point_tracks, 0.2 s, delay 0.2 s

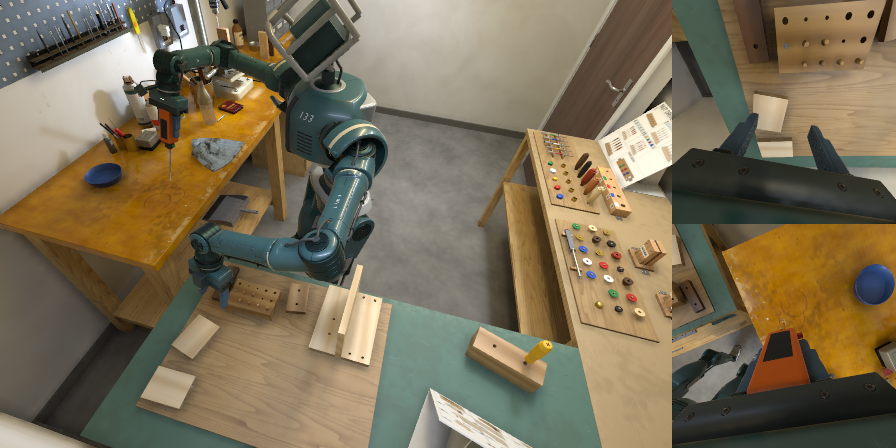R -544 -303 1075, -24 81 54, -90 -40 19, 42. L -338 200 906, -15 80 59, 86 40 -33, 69. Base. Camera 978, 5 -67 -74
0: (167.4, 92.6, 1.011)
1: (176.1, 133.3, 1.069)
2: (161.0, 126.8, 1.081)
10: (209.0, 263.9, 0.836)
11: (224.4, 303.3, 0.891)
12: (200.5, 288.0, 0.921)
base: (0.000, 0.000, 0.000)

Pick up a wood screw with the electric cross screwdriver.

0: (164.5, 91.1, 1.057)
1: (164.1, 129.9, 1.101)
2: (154.5, 123.2, 1.117)
10: (202.0, 286.5, 0.886)
11: (217.5, 329.3, 0.923)
12: (184.5, 308.4, 0.961)
